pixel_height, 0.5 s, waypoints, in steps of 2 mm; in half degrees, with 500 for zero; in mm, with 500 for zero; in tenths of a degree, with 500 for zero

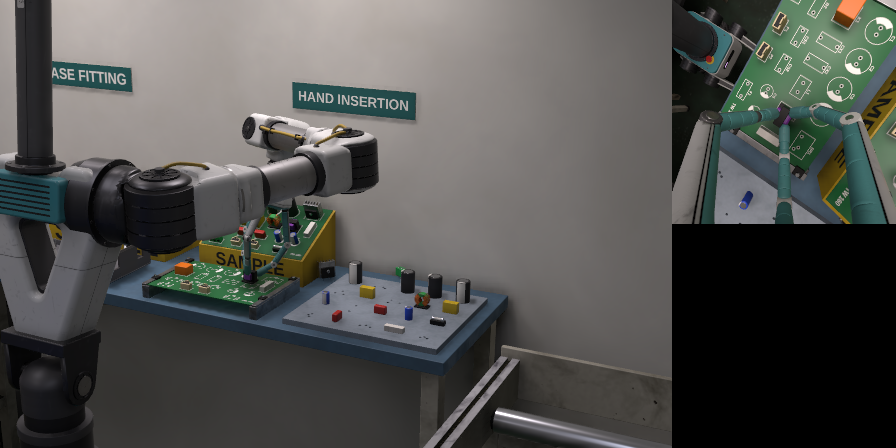R -178 740 2032, -28 95 -15, 40 26 88, 15, tips 0 -14 198, 12 7 198, -12 8 198. Base. Camera 1604, 0 30 95, 100 0 0

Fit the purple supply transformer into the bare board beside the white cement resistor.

R251274426500500500485t501515495i479484489m518487492 B500500500
